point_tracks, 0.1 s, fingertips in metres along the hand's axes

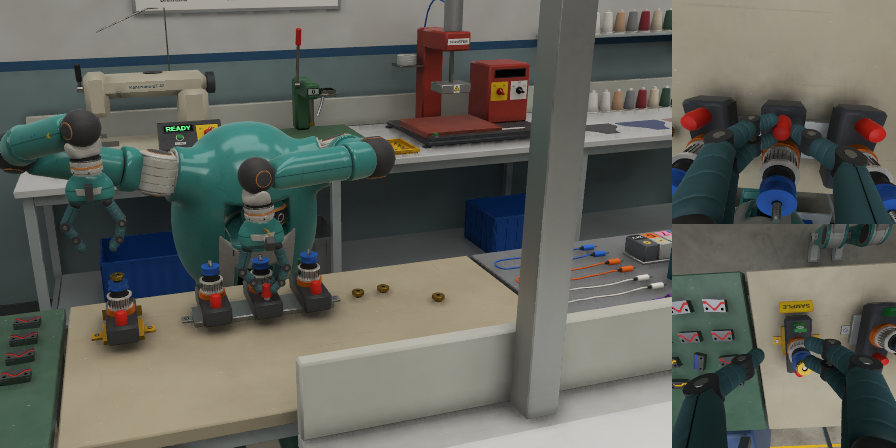R -478 39 1459, 2 94 33, 96 -11 27, 43, tips 0 -31 145, 12 30 147, -12 30 146. L -145 126 1499, 4 94 34, -95 14 -26, 11, tips 0 14 144, 12 -14 146, -12 -14 146. Base. Camera 688, -1 -95 -33
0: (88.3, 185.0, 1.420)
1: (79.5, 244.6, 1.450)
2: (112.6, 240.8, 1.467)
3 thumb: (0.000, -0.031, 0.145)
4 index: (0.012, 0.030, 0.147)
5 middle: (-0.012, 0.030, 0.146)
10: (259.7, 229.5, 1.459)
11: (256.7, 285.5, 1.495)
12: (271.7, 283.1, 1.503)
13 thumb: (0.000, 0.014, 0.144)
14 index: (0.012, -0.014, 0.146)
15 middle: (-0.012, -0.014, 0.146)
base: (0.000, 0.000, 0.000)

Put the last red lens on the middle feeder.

0: (88.4, 185.0, 1.420)
1: (79.5, 244.6, 1.450)
2: (112.7, 240.8, 1.467)
10: (259.9, 232.3, 1.461)
11: (259.6, 287.7, 1.498)
12: (269.1, 286.2, 1.503)
13 thumb: (0.000, 0.001, 0.138)
14 index: (0.012, -0.003, 0.142)
15 middle: (-0.012, -0.004, 0.143)
